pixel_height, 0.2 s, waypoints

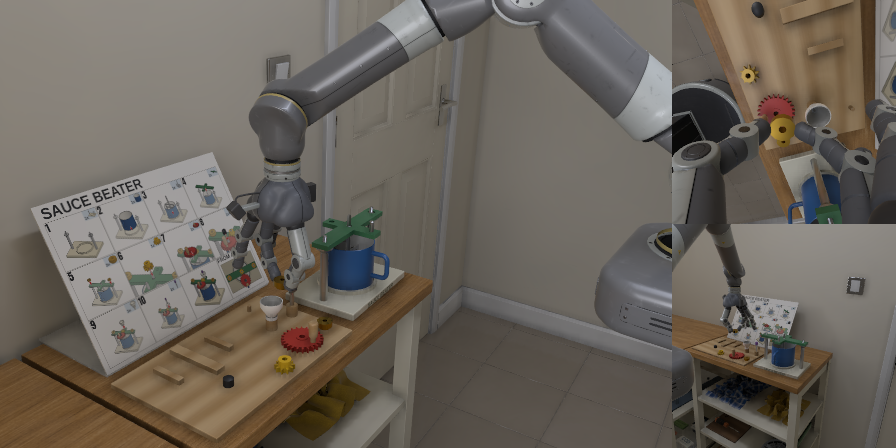R -78 517 1036, -1 100 0, -62 0 78, 25, tips 0 -27 175, 30 95 177, 0 21 178, -30 95 176. Camera 669, 1 38 93, 100 -3 0

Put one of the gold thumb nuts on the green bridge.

R292258165500469499485t500510497i500500500m500486495r500500500
